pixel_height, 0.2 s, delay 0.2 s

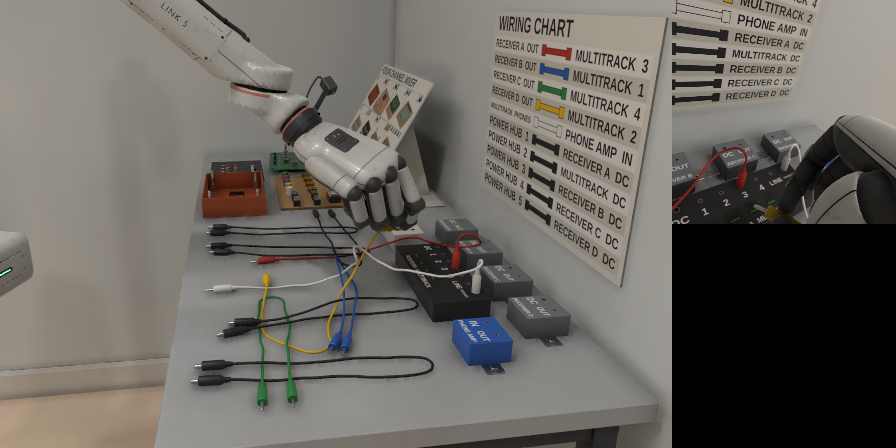R 85 327 879, 34 93 15, 71 -15 -69, 0, tips 25 53 155, 26 79 157, 9 64 89, -14 61 79, -31 60 72. Base. Camera 422, 0 34 94, 100 0 0

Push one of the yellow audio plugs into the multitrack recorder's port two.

R402210125463481518500t501506497i501494497m500500500r499500499l501499501
